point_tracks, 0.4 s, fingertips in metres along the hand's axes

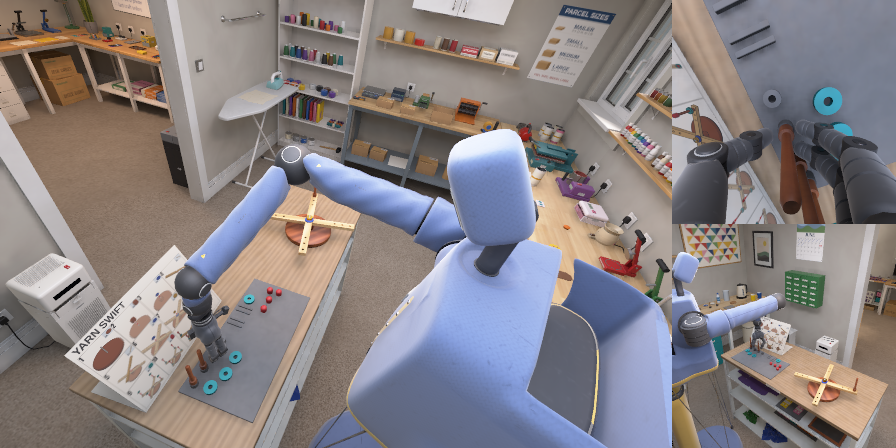R -421 417 1031, -12 75 65, 72 51 -46, 27, tips 0 -26 177, 15 24 178, -15 24 178. Base. Camera 1093, 13 -75 -65
0: (204.6, 327.6, 0.953)
1: (206.5, 341.6, 1.042)
2: (214.0, 351.4, 1.020)
3 thumb: (0.000, -0.026, 0.177)
4 index: (0.015, 0.024, 0.178)
5 middle: (-0.015, 0.024, 0.178)
base: (0.000, 0.000, 0.000)

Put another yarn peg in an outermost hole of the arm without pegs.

0: (205.0, 328.7, 0.957)
1: (207.1, 343.0, 1.045)
2: (213.9, 351.8, 1.025)
3 thumb: (0.000, -0.022, 0.177)
4 index: (0.015, 0.020, 0.178)
5 middle: (-0.015, 0.021, 0.178)
